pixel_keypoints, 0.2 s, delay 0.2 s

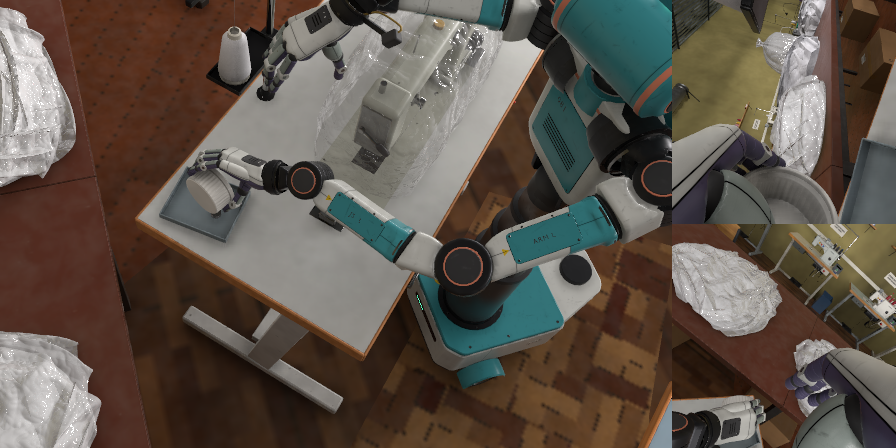R -50 -236 1165, -12 47 87, -94 22 -25, 93, tips 15 -10 122, 21 103 119, 4 105 123, -13 105 119, -28 102 98. L -243 -76 1408, -73 49 49, 59 80 8, 82, tips 15 3 123, 21 -97 121, 4 -92 123, -13 -90 119, -28 -91 103. Camera 1340, 12 -47 -87

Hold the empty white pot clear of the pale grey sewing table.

R476204500501274500435290500 L417399476399466496366420486t498471500i498510502m501514499r500503500l500500500
